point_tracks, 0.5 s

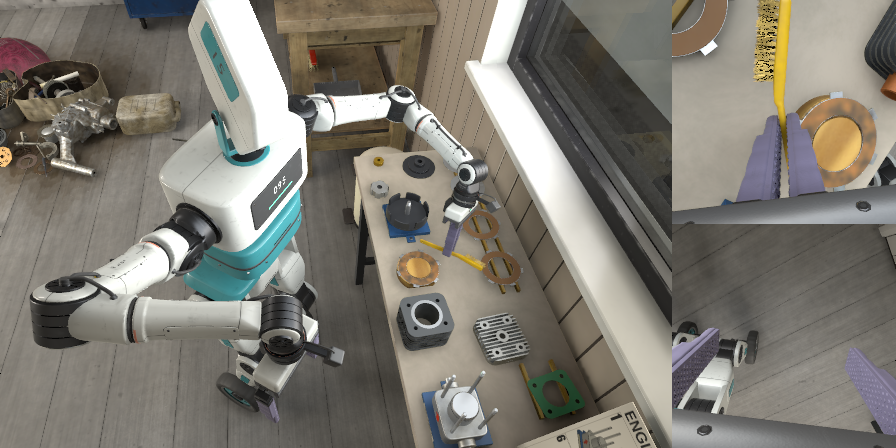R -83 301 885, -1 62 79, -48 69 -55, 128. L 330 78 1365, -11 83 54, -58 39 -72, 7. Base. Camera 1188, 1 -62 -79
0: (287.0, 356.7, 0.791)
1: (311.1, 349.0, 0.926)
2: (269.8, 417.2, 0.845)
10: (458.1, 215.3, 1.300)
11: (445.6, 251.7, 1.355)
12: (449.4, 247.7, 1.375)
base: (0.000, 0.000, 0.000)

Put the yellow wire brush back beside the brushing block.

0: (286.9, 356.7, 0.791)
1: (311.1, 349.0, 0.926)
2: (269.8, 417.2, 0.845)
10: (465.3, 218.3, 1.300)
11: (452.0, 248.7, 1.379)
12: (456.7, 246.2, 1.388)
